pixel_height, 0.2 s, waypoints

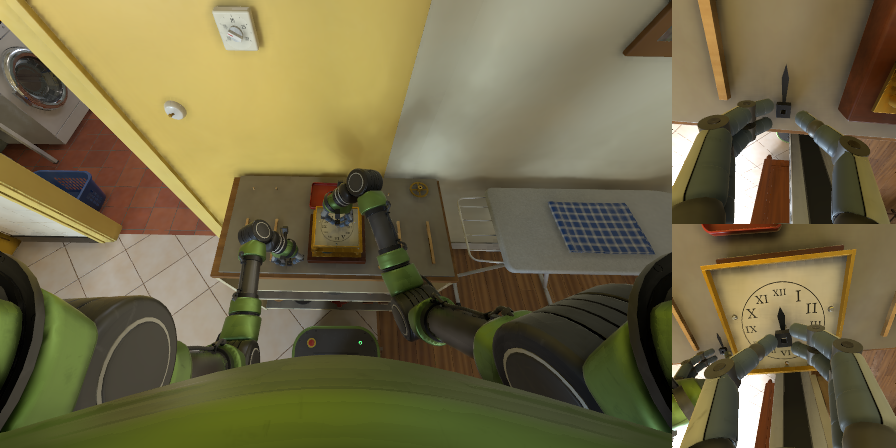R 5 780 407, 0 100 0, 100 0 -2, 13, tips 0 -16 146, 12 14 147, -12 15 147. L -174 910 309, -3 100 -1, 100 3 -4, 24, tips 0 21 146, 12 -19 146, -12 -20 147. Base. Head 0 63. Camera 953, 0 89 45, 100 0 0

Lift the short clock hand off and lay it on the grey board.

R337220178500500500487t500507498i500495498m500496498 L288260043t500500500i500501500m500500500 B500500500
